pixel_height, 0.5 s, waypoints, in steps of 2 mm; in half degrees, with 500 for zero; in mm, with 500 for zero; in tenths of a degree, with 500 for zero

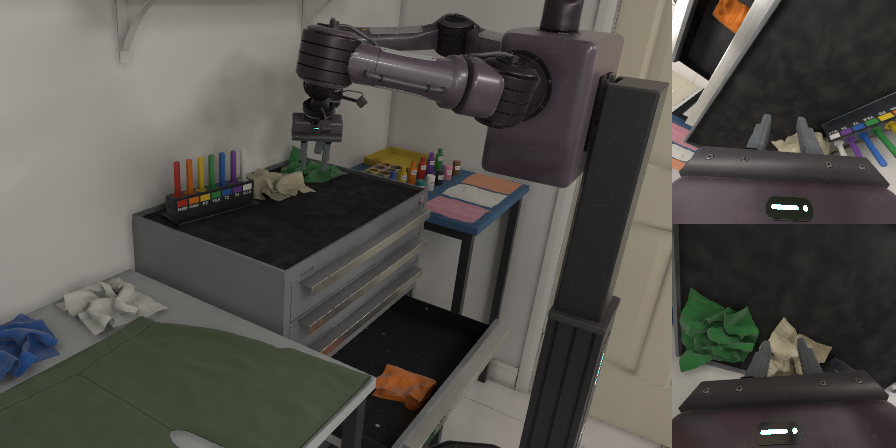R -15 454 1603, -13 99 1, -7 0 -100, 37. L -23 428 1364, -3 97 24, -99 0 -11, 37. Base. Camera 1545, 3 39 92, 100 -7 0

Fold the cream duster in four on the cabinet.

R308176503500509490503 L313163558 B500500500
